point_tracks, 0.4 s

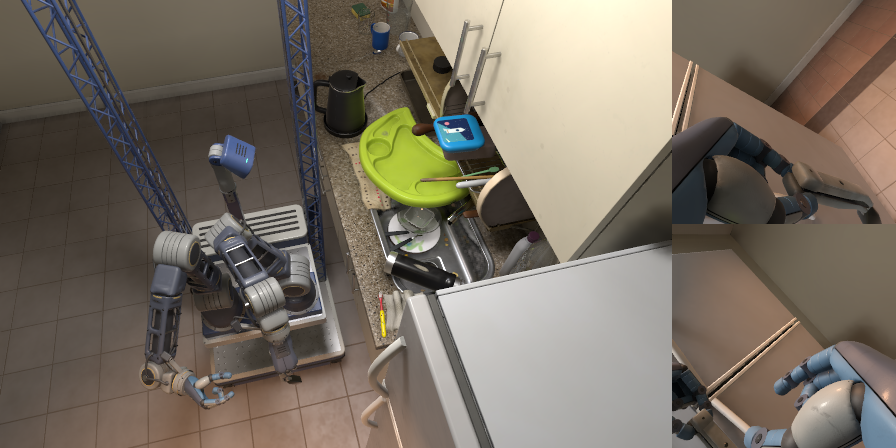R -265 398 1149, 94 -33 0, 26 73 -63, 21, tips 13 16 104, 13 63 105, 5 37 62, -9 34 55. L -126 352 1136, 4 55 84, -35 -78 52, 8, tips 13 -24 104, 13 -51 105, 6 -38 53, -9 -36 47. Camera 2238, -1 -55 -84
0: (181.5, 400.7, 1.150)
1: (226.5, 376.8, 1.162)
2: (228.4, 392.6, 1.136)
3: (0.013, 0.016, 0.104)
4: (0.013, 0.063, 0.105)
5: (0.005, 0.037, 0.062)
6: (-0.009, 0.034, 0.055)
10: (276.1, 351.8, 1.036)
11: (281.5, 362.0, 1.144)
12: (284.8, 372.7, 1.129)
13: (0.013, -0.024, 0.104)
14: (0.013, -0.051, 0.105)
15: (0.006, -0.038, 0.053)
16: (-0.009, -0.036, 0.047)

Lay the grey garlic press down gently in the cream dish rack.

0: (135.1, 406.9, 1.115)
1: (185.5, 385.5, 1.146)
2: (186.2, 401.4, 1.119)
5: (0.005, 0.037, 0.061)
6: (-0.009, 0.034, 0.054)
10: (276.0, 351.8, 1.036)
11: (281.9, 363.5, 1.141)
12: (284.3, 371.2, 1.131)
13: (0.016, -0.048, 0.094)
14: (0.018, -0.027, 0.094)
15: (0.005, -0.037, 0.053)
